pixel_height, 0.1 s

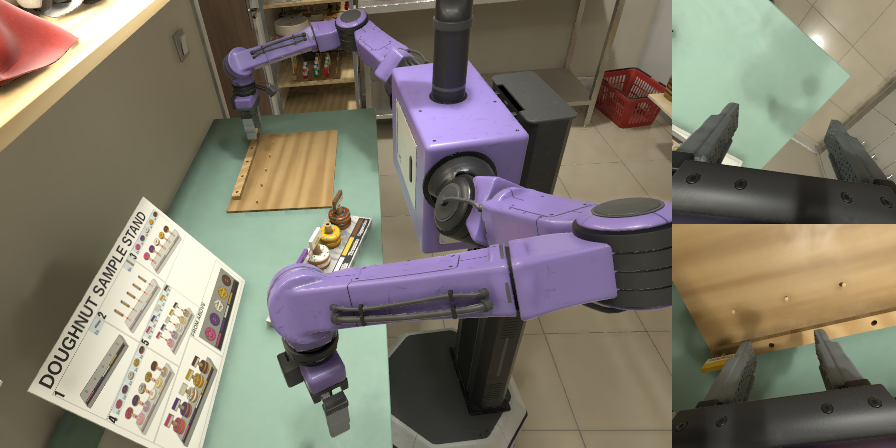R -323 676 1269, 0 100 -1, -9 -1 -100, 64. L -78 609 334, 0 100 0, 42 0 -91, 94. Base. Camera 780, -6 65 76, 100 10 0

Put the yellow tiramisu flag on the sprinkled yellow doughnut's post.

R252120096501496500500 L323394171 B500500500
